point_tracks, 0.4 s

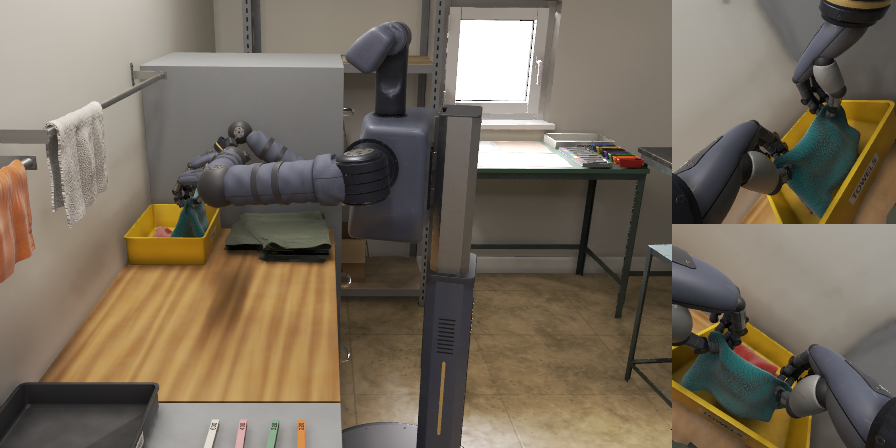R -417 -97 1989, -14 97 22, -99 -11 -13, 5, tips 17 41 122, 21 61 125, 4 61 124, -13 57 121, -27 59 109. L -414 -59 1878, -29 83 47, 85 45 -28, 7, tips 16 -40 122, 21 -62 125, 4 -62 125, -13 -59 121, -28 -59 109. Base. Camera 731, 1 -94 -33
0: (201.0, 151.7, 1.963)
1: (201.4, 191.5, 1.990)
2: (193.0, 190.5, 1.987)
3: (0.017, 0.041, 0.122)
4: (0.021, 0.061, 0.125)
5: (0.004, 0.061, 0.124)
6: (-0.013, 0.057, 0.121)
7: (-0.027, 0.059, 0.109)
10: (197.9, 165.7, 1.821)
11: (193.8, 204.6, 1.874)
12: (186.3, 200.4, 1.882)
13: (0.016, -0.040, 0.122)
14: (0.021, -0.062, 0.125)
15: (0.004, -0.062, 0.125)
16: (-0.013, -0.059, 0.121)
17: (-0.028, -0.059, 0.109)
base: (0.000, 0.000, 0.000)

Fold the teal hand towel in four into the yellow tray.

0: (202.4, 162.9, 1.974)
1: (201.9, 202.2, 2.002)
2: (195.2, 201.4, 1.999)
3: (0.017, 0.050, 0.119)
4: (0.020, 0.052, 0.122)
5: (0.004, 0.059, 0.124)
10: (199.3, 178.0, 1.832)
11: (194.0, 215.7, 1.886)
12: (188.5, 212.6, 1.892)
13: (0.016, -0.051, 0.118)
14: (0.020, -0.052, 0.122)
15: (0.004, -0.059, 0.123)
